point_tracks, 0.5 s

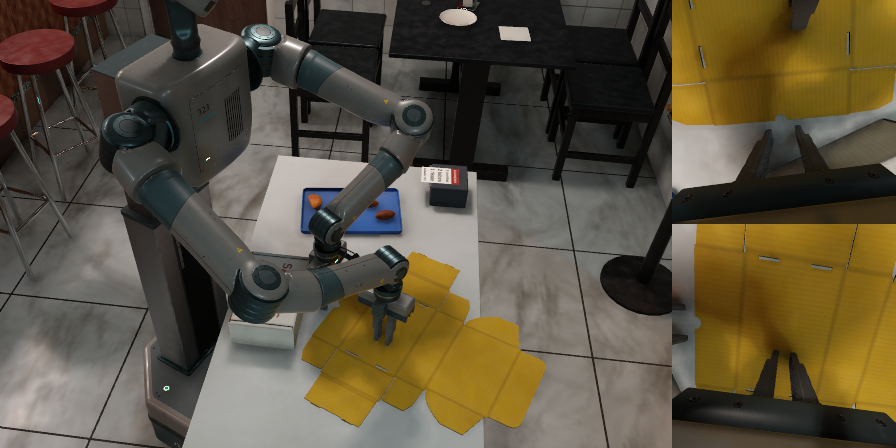R 118 283 1702, -1 74 67, 86 35 -38, 20. L -23 197 1795, -1 74 68, -46 60 -65, 41. Base. Camera 1371, 0 -74 -67
0: (384.9, 304.6, 1.621)
1: (375.2, 332.8, 1.709)
2: (389.2, 339.4, 1.694)
10: (326.3, 266.0, 1.714)
11: (321.0, 305.3, 1.775)
12: (331.9, 289.9, 1.815)
base: (0.000, 0.000, 0.000)

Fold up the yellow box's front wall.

0: (384.2, 309.2, 1.632)
1: (374.6, 336.9, 1.721)
2: (388.6, 343.5, 1.706)
10: (328.4, 266.7, 1.715)
11: (322.8, 305.9, 1.776)
12: (333.7, 290.5, 1.816)
